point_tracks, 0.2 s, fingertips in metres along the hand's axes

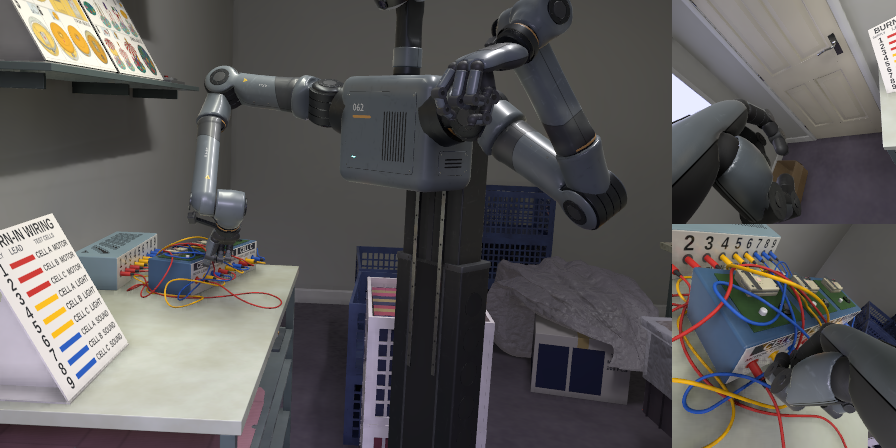R -313 123 1811, -15 98 17, -18 -19 97, 0, tips 39 67 99, 25 44 64, 6 40 65, -13 37 59. L 188 -150 1050, -20 98 4, 79 14 59, 10, tips 18 -28 107, 26 -65 109, 6 -44 75, -13 -40 67. Base. Camera 1307, 4 -99 -16
0: (218.6, 225.2, 1.791)
1: (213.2, 271.7, 1.801)
2: (213.1, 269.7, 1.820)
3 thumb: (0.039, 0.067, 0.099)
4 index: (0.025, 0.044, 0.064)
5 middle: (0.006, 0.040, 0.065)
6 ring: (-0.013, 0.037, 0.059)
10: (478.3, 42.8, 1.045)
11: (468.3, 124.8, 1.059)
12: (454.4, 120.2, 1.041)
13 thumb: (0.018, -0.028, 0.107)
14 index: (0.026, -0.065, 0.109)
15 middle: (0.006, -0.044, 0.075)
16 ring: (-0.013, -0.040, 0.067)
base: (0.000, 0.000, 0.000)

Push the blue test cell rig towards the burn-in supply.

0: (224.4, 210.8, 1.787)
1: (219.0, 257.6, 1.797)
2: (219.0, 255.8, 1.817)
3 thumb: (0.038, 0.063, 0.102)
4 index: (0.025, 0.044, 0.063)
6 ring: (-0.013, 0.037, 0.060)
10: (479.7, 43.0, 1.045)
11: (469.5, 124.9, 1.058)
12: (455.6, 120.3, 1.040)
13 thumb: (0.017, -0.028, 0.107)
14 index: (0.025, -0.065, 0.108)
15 middle: (0.006, -0.044, 0.074)
16 ring: (-0.013, -0.040, 0.066)
base: (0.000, 0.000, 0.001)
